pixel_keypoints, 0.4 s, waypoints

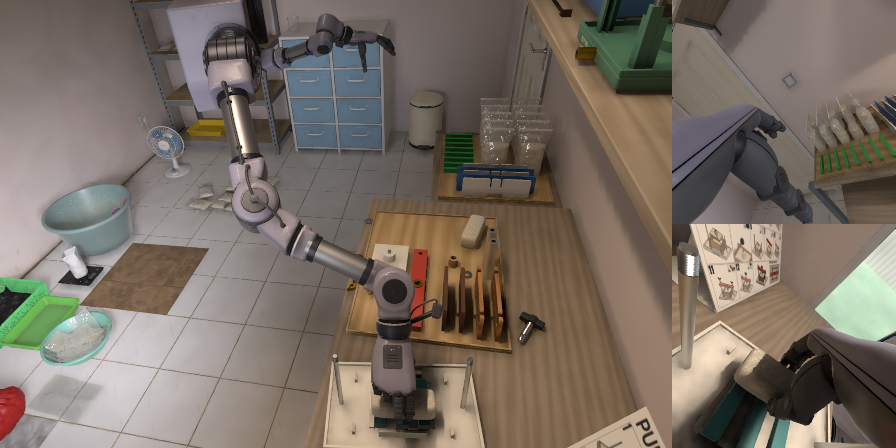R 127 335 844, 8 79 61, -8 61 -79, 41, tips 15 19 124, 23 75 125, 5 75 125, -12 43 56, -28 40 51. L 157 -602 1632, 50 65 57, -86 47 21, 96, tips 15 12 123, 26 -105 124, 5 -106 125, -16 -106 122, -40 -102 103. Base. Camera 872, -8 -79 -61

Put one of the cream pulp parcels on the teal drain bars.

R566705499565745492566779506t503528492i499485497m500488496r500500500l500500500 L526212500 B500500500
